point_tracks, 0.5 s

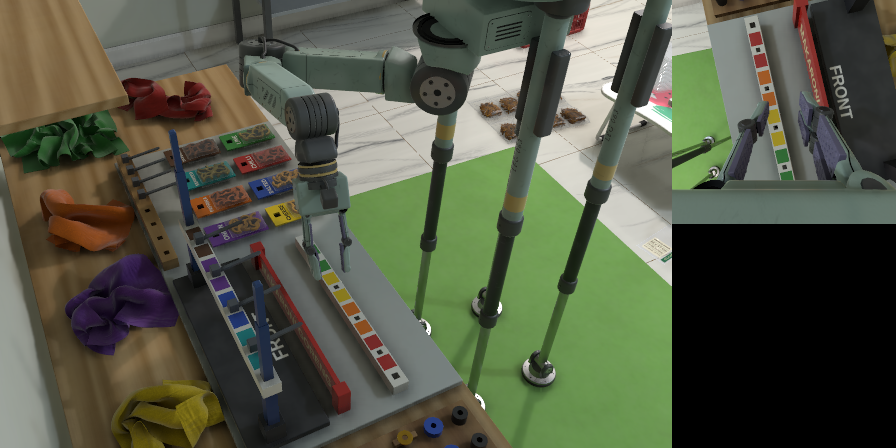R -10 65 1183, 12 96 26, -97 17 -16, 38. Base. Camera 1742, 0 -73 -68
0: (320.1, 192.5, 1.152)
1: (346.1, 259.2, 1.188)
2: (312.1, 265.3, 1.178)
base: (0.000, 0.000, 0.000)

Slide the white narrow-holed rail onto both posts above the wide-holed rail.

0: (328.7, 216.1, 1.183)
1: (359.5, 276.6, 1.224)
2: (329.2, 287.8, 1.205)
